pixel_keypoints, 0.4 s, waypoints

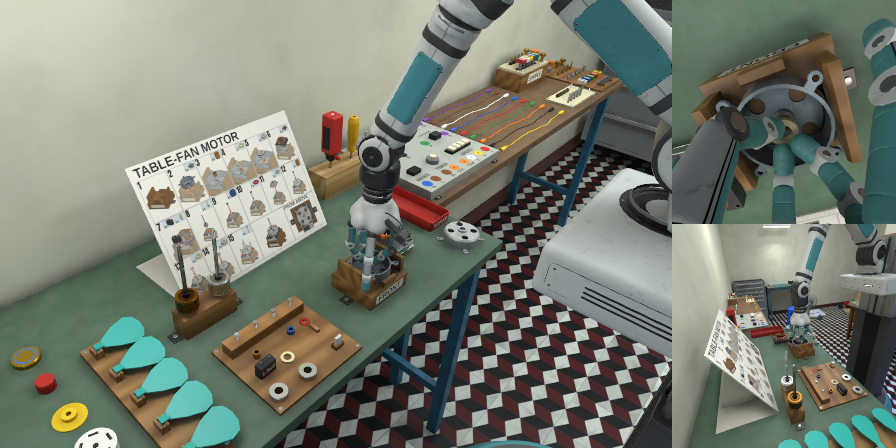R 74 69 1110, -4 82 56, -89 -29 36, 10, tips 0 -13 145, 90 -29 145, 8 11 145, -8 10 145, -90 -30 145. Base. Camera 761, 4 -82 -57

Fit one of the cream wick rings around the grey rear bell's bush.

R537482506537555507529551504t500514491i500500500m492490493r507490493l500500500 B500500500
